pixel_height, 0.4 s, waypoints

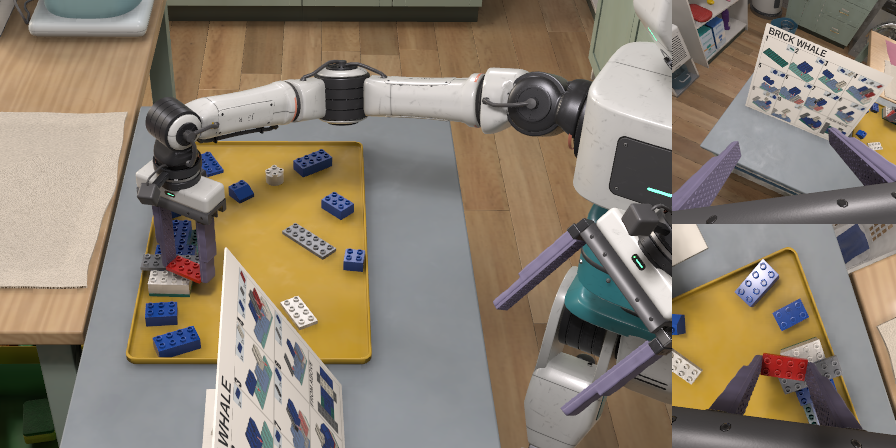R -219 1127 1307, 0 100 0, -86 0 51, 63. L 228 862 860, -64 76 -7, -45 -30 84, 128. Base. Camera 1185, 0 62 78, 100 -1 0

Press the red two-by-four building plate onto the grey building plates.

R168264059501446501490 L540351323 B500500500
